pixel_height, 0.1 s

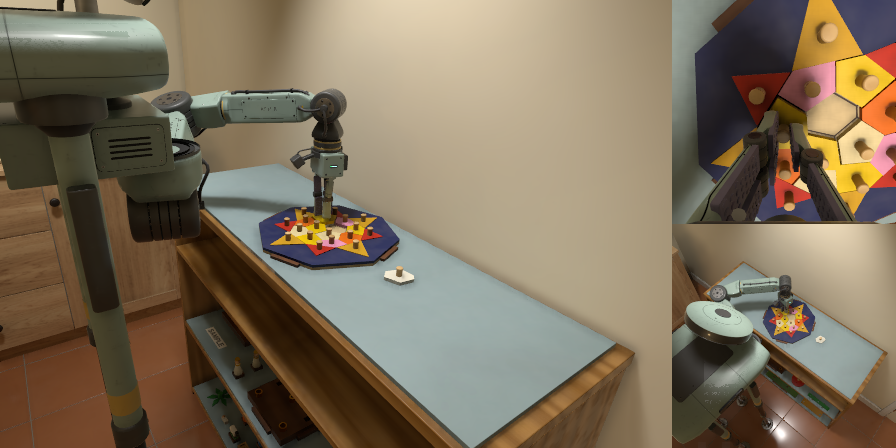R -8 407 995, 0 100 0, 38 0 -93, 11. Base. Camera 457, 2 41 91, 100 -5 0

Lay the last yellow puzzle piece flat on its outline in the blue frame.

R323210045500500500489 B500500500
